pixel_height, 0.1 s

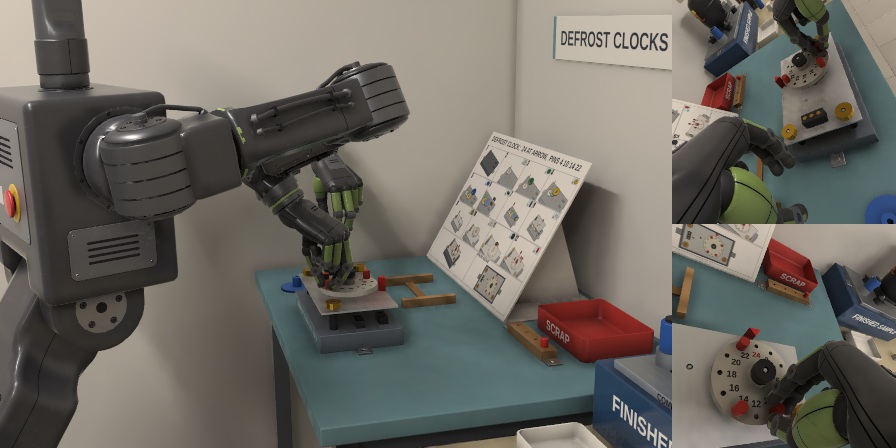R -25 417 1307, 1 100 1, 95 -1 -31, 3, tips 15 37 124, 24 54 126, 6 55 125, -10 40 62, -21 39 56. L -16 388 1548, 1 100 0, -50 0 86, 35, tips 15 -22 125, 24 -72 125, 7 -72 125, -10 -40 66, -21 -39 60. Base. Camera 514, -1 24 97, 100 3 0

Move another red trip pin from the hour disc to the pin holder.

R327278098500500500497t501508498i498494498m500497499r500500497l501500498 L332225126500500500501t500500500i500500500m500500500r500500500l500500500 B500500500
